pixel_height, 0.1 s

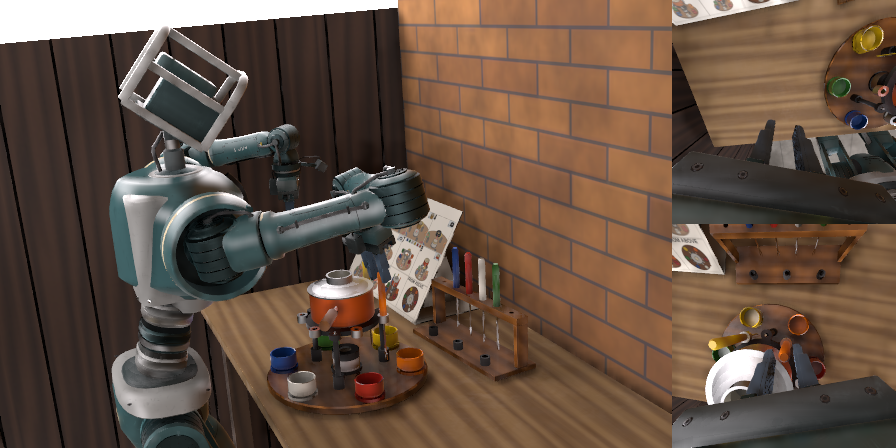R 45 569 1636, 21 96 17, 65 -1 -76, 26. L -149 529 1947, 0 100 0, 1 0 -100, 26. Base. Camera 803, -2 27 96, 100 8 0

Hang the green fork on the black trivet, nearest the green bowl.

R380262258500500500505 L291222274 B500500500
